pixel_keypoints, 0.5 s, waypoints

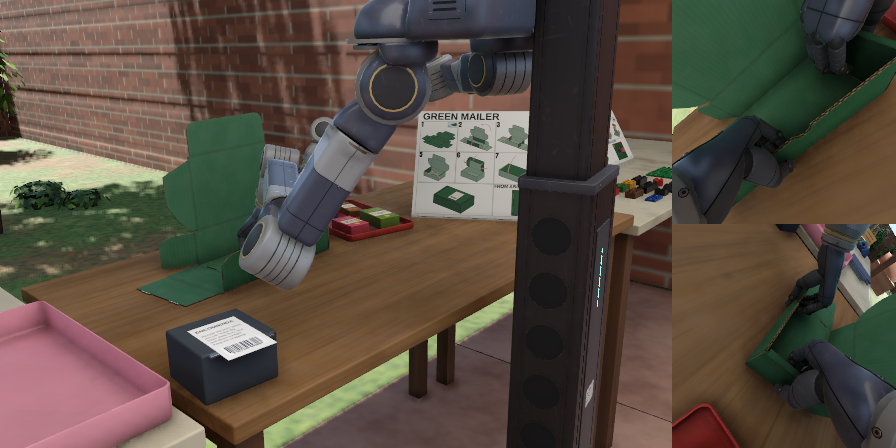R -67 20 1525, 6 90 43, -58 38 -72, 4, tips 15 40 124, 21 59 124, 4 58 123, -12 58 120, -27 63 109. L -132 84 1360, 22 96 17, 70 -4 -71, 0, tips 18 -39 123, 25 -51 124, 5 -51 123, -12 -49 120, -27 -53 110. Base. Camera 1255, -3 -96 -28

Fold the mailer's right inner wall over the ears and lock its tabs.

R477441498483509497479513500t500528486i500491496m500493497r500498499l500500500 L439477496456559496450559496t502471486i495515493m499504497r500501499l500500500 B500500500
